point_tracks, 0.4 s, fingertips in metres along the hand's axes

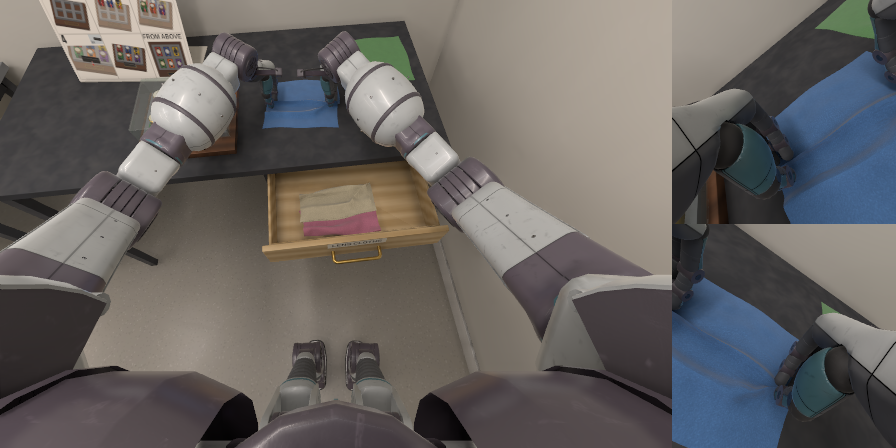R -19 -414 906, 0 42 91, -7 -91 42, 0, tips 22 51 150, 29 70 153, 6 71 153. L -217 -417 908, 1 41 91, -4 91 -41, 10, tips 21 -43 153, 30 -73 154, 6 -75 155. Base. Head 0 66. Camera 1522, 0 -41 -91
0: (328.6, 65.5, 0.797)
1: (329.6, 101.5, 0.902)
2: (329.2, 97.3, 0.910)
3 thumb: (0.022, 0.051, 0.150)
4 index: (0.029, 0.070, 0.153)
5 middle: (0.006, 0.071, 0.153)
10: (261.2, 64.8, 0.799)
11: (269.7, 101.9, 0.902)
12: (270.9, 95.4, 0.914)
13 thumb: (0.021, -0.043, 0.153)
14 index: (0.030, -0.073, 0.154)
15 middle: (0.006, -0.075, 0.155)
base: (0.000, 0.000, 0.000)
head: (0.000, 1.150)

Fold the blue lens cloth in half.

0: (328.9, 64.4, 0.796)
1: (330.0, 103.4, 0.895)
2: (329.3, 94.7, 0.913)
3 thumb: (0.021, 0.036, 0.153)
4 index: (0.029, 0.079, 0.154)
5 middle: (0.006, 0.079, 0.154)
10: (261.1, 63.9, 0.798)
11: (269.2, 103.3, 0.896)
12: (271.2, 93.1, 0.917)
13 thumb: (0.021, -0.033, 0.153)
14 index: (0.030, -0.083, 0.155)
15 middle: (0.006, -0.083, 0.155)
head: (-0.003, 1.151)
